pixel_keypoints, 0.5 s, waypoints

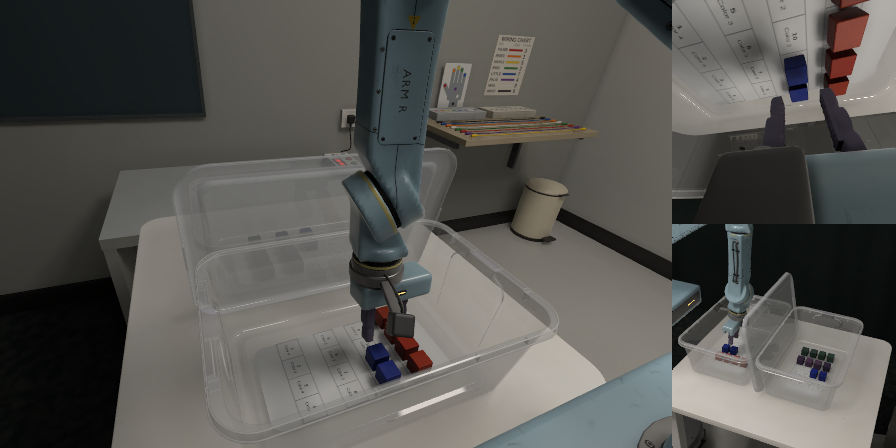R 49 148 484, -2 92 40, 92 -14 38, 36. Base. Camera 441, 6 -87 -49

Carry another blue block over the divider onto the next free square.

R537586554515698549548681548
